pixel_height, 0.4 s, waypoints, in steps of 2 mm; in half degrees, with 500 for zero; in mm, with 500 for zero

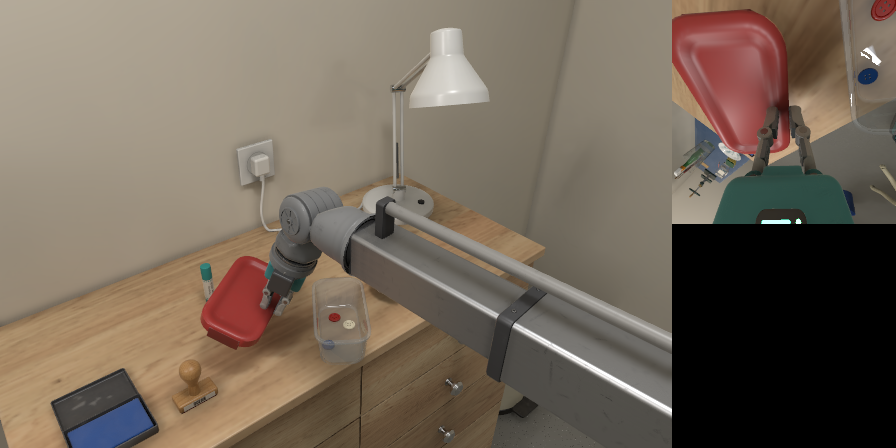R -103 555 648, -35 93 14, 90 37 -24, 11. Camera 1549, 0 53 85, 100 1 0

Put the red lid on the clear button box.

R335293506508459522489
